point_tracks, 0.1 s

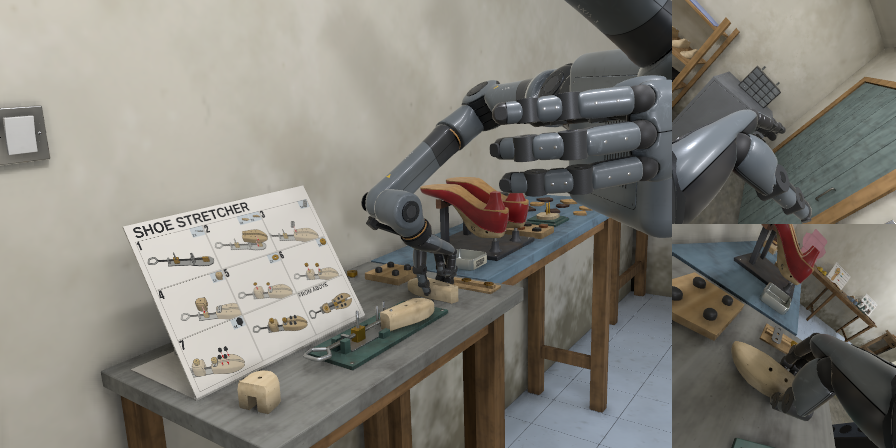R 213 135 1359, 9 97 22, 78 -20 60, 28, tips 17 26 123, 26 70 124, 6 70 124, -13 40 62. L 146 -76 469, -88 1 47, 45 -23 86, 96, tips 17 13 122, 29 -106 123, 6 -107 125, -18 -107 121. Base. Camera 465, -6 -97 -22
0: (430.0, 231.6, 1.333)
1: (425.4, 287.8, 1.345)
2: (440.3, 282.2, 1.373)
3: (0.017, 0.026, 0.123)
4: (0.026, 0.070, 0.124)
5: (0.006, 0.070, 0.124)
6: (-0.013, 0.040, 0.062)
10: (715.7, 106.2, 0.413)
11: (542.0, 115.4, 0.519)
12: (513.2, 130.0, 0.419)
13: (0.017, 0.013, 0.122)
14: (0.029, -0.106, 0.123)
15: (0.006, -0.107, 0.125)
16: (-0.018, -0.107, 0.121)
base: (0.000, 0.000, 0.000)

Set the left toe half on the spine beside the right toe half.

0: (430.0, 231.4, 1.333)
1: (427.7, 286.8, 1.349)
2: (438.0, 282.9, 1.368)
3: (0.020, 0.052, 0.114)
4: (0.025, 0.055, 0.120)
5: (0.006, 0.057, 0.119)
6: (-0.013, 0.040, 0.059)
10: (715.5, 106.4, 0.413)
11: (541.8, 115.5, 0.519)
12: (512.9, 130.1, 0.419)
